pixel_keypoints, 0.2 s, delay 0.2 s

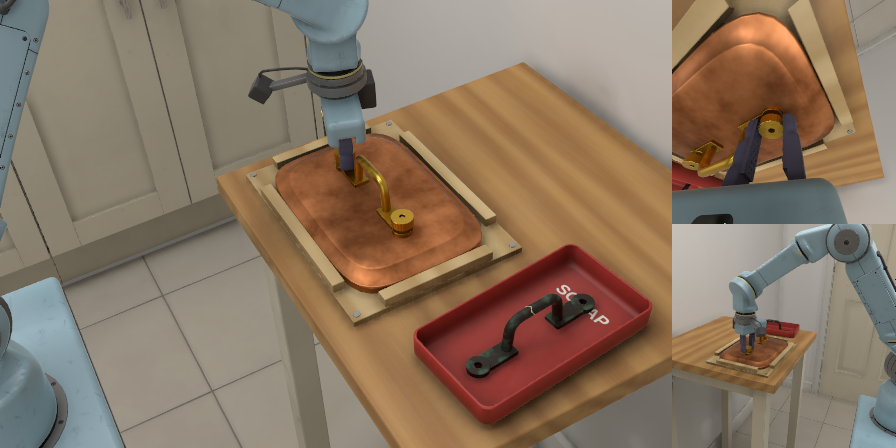R 9 -97 1094, 9 74 67, -12 -66 75, 24. Camera 709, -8 -74 -67

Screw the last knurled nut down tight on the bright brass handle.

R506258497504393504524374489
